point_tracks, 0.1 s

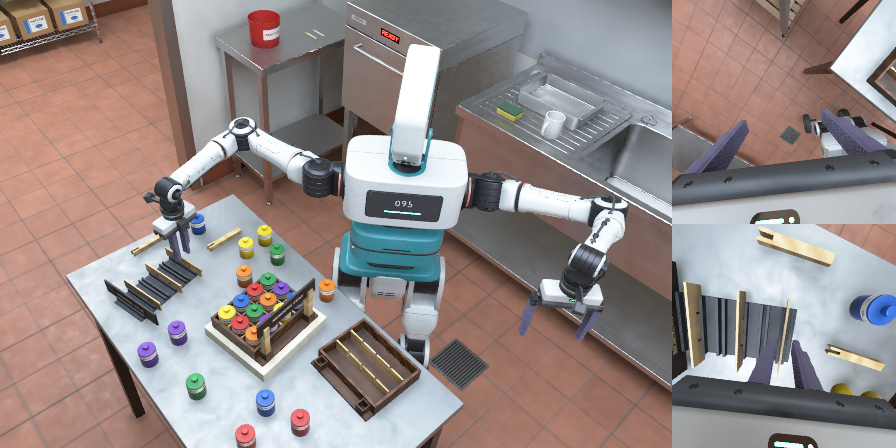R -484 90 1821, -4 72 69, 58 -55 60, 26. L 530 265 1426, -4 72 69, -99 -9 4, 128. Base. Camera 1406, 4 -72 -69
0: (175.0, 224.1, 1.738)
1: (175.4, 255.9, 1.807)
2: (186.3, 247.4, 1.835)
10: (565.8, 299.9, 1.343)
11: (520.1, 327.7, 1.429)
12: (580.9, 333.8, 1.423)
base: (0.000, 0.000, 0.000)

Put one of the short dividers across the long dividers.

0: (175.1, 224.8, 1.739)
1: (175.4, 256.6, 1.808)
2: (186.3, 248.1, 1.836)
10: (565.7, 300.0, 1.343)
11: (520.1, 327.8, 1.429)
12: (580.8, 333.8, 1.423)
